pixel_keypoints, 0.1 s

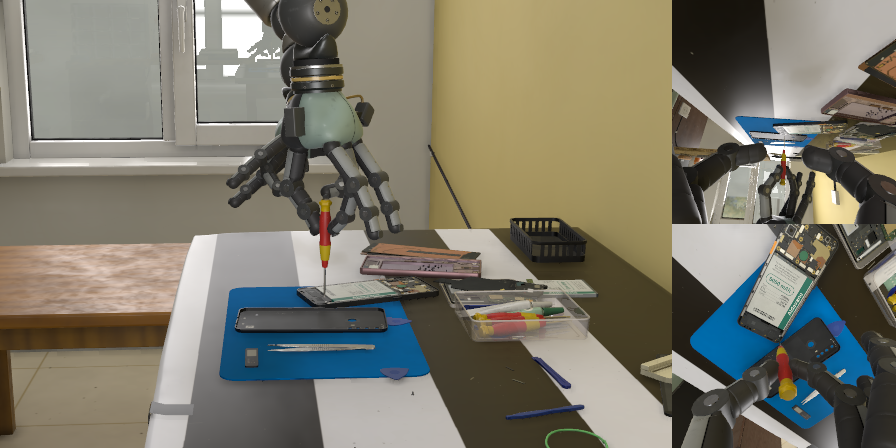R -12 -3 1124, 6 99 15, 84 4 -55, 5, tips 0 -12 144, 23 78 145, 0 11 146, -23 78 145. L -36 -36 1350, 4 84 -54, 100 -1 5, 29, tips 0 25 129, 23 -102 129, 0 -22 131, -23 -103 129. Base. Camera 1051, 0 -97 -22

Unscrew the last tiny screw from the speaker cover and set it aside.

R486335503485493502493495499t500520490i500500499m500472485r500500500 L471356500493459500453460500t500501500i500500500m500500500r500501501
